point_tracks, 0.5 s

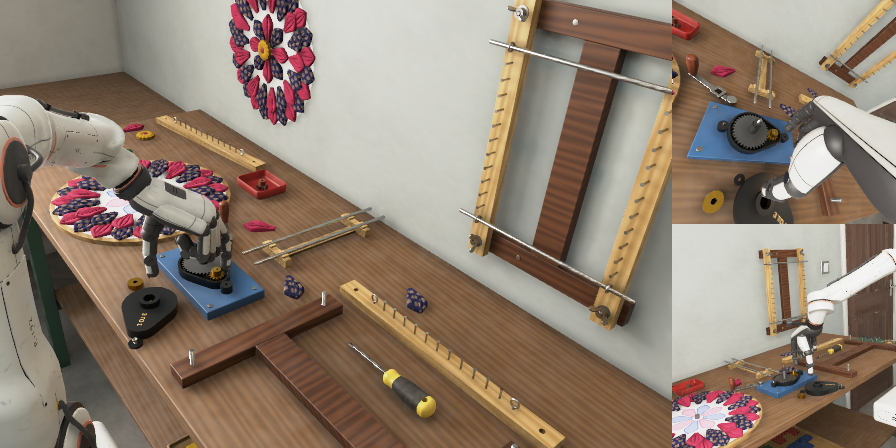R -272 75 1120, -6 86 51, 96 -9 26, 75, tips 21 1 177, 21 133 178, 9 62 106, -14 57 94, -30 56 85. Base. Camera 1524, 5 -86 -50
0: (184.0, 206.8, 1.059)
1: (162.1, 265.8, 1.108)
2: (214.6, 260.4, 1.132)
3: (0.021, 0.001, 0.177)
4: (0.021, 0.133, 0.178)
5: (0.009, 0.062, 0.106)
6: (-0.014, 0.057, 0.094)
7: (-0.030, 0.056, 0.085)
base: (0.000, 0.000, 0.000)

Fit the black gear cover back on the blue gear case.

0: (163.2, 215.2, 1.041)
1: (140.9, 273.0, 1.094)
2: (196.4, 271.5, 1.108)
3: (0.021, -0.002, 0.176)
4: (0.021, 0.135, 0.178)
6: (-0.014, 0.058, 0.093)
7: (-0.030, 0.056, 0.084)
